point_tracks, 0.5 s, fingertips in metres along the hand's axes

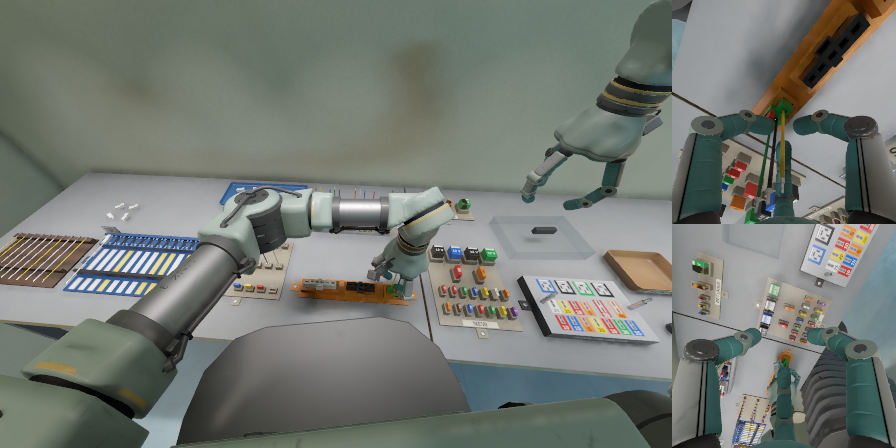R 389 -58 425, 1 67 74, -28 71 -64, 58, tips 0 -37 146, 32 19 147, -32 18 147. L 148 140 565, 0 67 74, -89 -33 31, 24, tips 0 20 132, 17 -10 132, -17 -10 132. Base. Camera 567, 0 -67 -74
0: (602.1, 127.7, 0.336)
1: (540.4, 178.8, 0.450)
2: (553.5, 205.5, 0.400)
3 thumb: (0.000, -0.037, 0.146)
4 index: (0.032, 0.019, 0.147)
5 middle: (-0.032, 0.018, 0.147)
10: (406.6, 251.9, 0.476)
11: (386.9, 276.6, 0.572)
12: (404.3, 284.0, 0.559)
13 thumb: (0.000, 0.020, 0.132)
14 index: (0.017, -0.010, 0.132)
15 middle: (-0.017, -0.010, 0.132)
base: (0.000, 0.000, 0.000)

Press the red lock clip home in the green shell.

0: (602.2, 127.6, 0.335)
1: (540.4, 178.8, 0.449)
2: (553.5, 205.6, 0.399)
5 middle: (-0.031, 0.018, 0.146)
10: (403.8, 259.1, 0.495)
11: (385.1, 281.7, 0.591)
12: (402.3, 289.1, 0.577)
14 index: (0.018, -0.010, 0.134)
15 middle: (-0.017, -0.010, 0.133)
